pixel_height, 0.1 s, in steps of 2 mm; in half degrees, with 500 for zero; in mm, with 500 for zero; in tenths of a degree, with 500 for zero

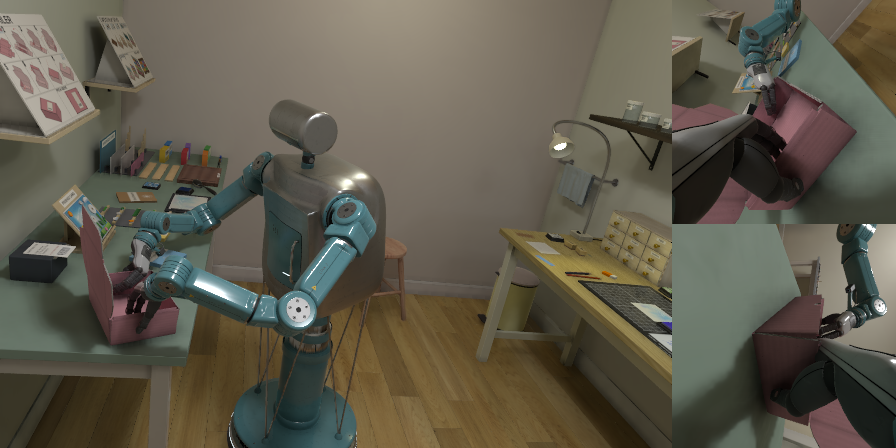R -494 740 1275, -60 66 -45, 58 -3 -82, 3, tips 16 39 123, 17 57 123, 4 58 124. L -374 724 1099, -29 95 -9, 55 9 -83, 37, tips 15 -21 124, 21 -74 125, 4 -72 125. Base. Camera 1570, 5 34 94, 99 -16 0

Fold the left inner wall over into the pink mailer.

R115287413498499501497t502530484i502483492m501490495 L136324419497498495488t501492498i500505499m500502500 B500500500
